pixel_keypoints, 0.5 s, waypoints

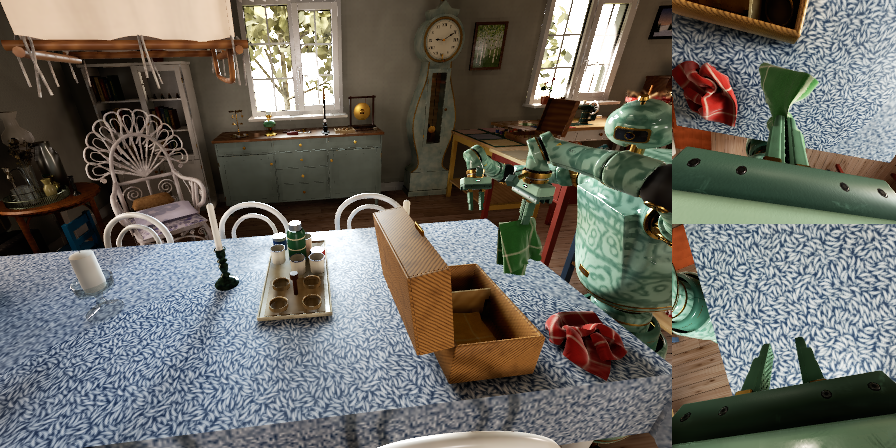R 574 -68 1297, 3 100 2, -100 3 0, 30. L 556 -13 936, 3 89 45, -10 -45 89, 2. Base. Camera 683, -3 -90 -44

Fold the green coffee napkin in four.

R637430500644473500632474500 L703428395689491396693494404 B500500500
